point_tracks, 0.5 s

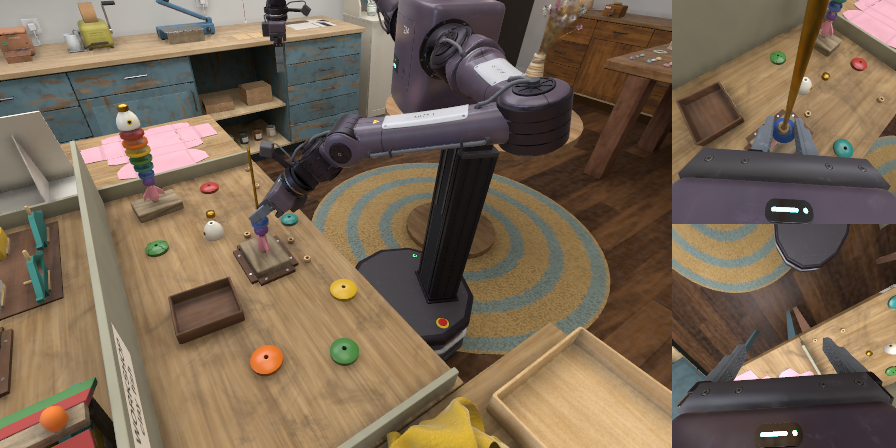R -174 -504 1162, -1 79 62, 12 61 -78, 110. L -170 -25 819, -69 46 56, 22 -60 77, 28. Camera 626, 0 -79 -61
0: (275.9, 18.4, 1.088)
1: (279.1, 56.2, 1.213)
2: (279.5, 67.7, 1.111)
10: (291.9, 183.3, 0.752)
11: (261.9, 205.3, 0.838)
12: (253.5, 217.9, 0.801)

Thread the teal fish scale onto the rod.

0: (275.7, 18.6, 1.088)
1: (279.0, 56.3, 1.212)
2: (279.3, 67.9, 1.111)
10: (307.3, 179.0, 0.741)
11: (278.1, 197.6, 0.840)
12: (264.3, 219.6, 0.775)
